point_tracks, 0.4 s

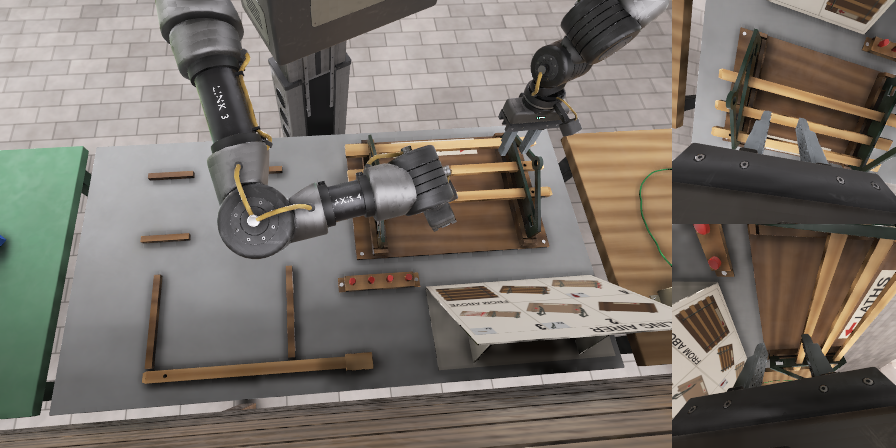R 219 -28 803, 38 20 90, -33 -88 33, 48. L 388 -166 820, 0 54 84, -99 10 -6, 36. Base. Camera 920, 2 -36 -93
0: (429.0, 194.6, 0.695)
1: (444.2, 223.8, 0.792)
2: (430.9, 195.9, 0.814)
10: (537.7, 102.5, 0.719)
11: (500.5, 148.2, 0.818)
12: (525.2, 146.1, 0.822)
base: (0.000, 0.000, 0.000)

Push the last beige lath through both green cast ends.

0: (423.6, 203.1, 0.732)
1: (438.8, 230.0, 0.829)
2: (426.2, 203.2, 0.852)
10: (526.9, 115.1, 0.756)
11: (492.6, 157.4, 0.856)
12: (516.3, 155.2, 0.859)
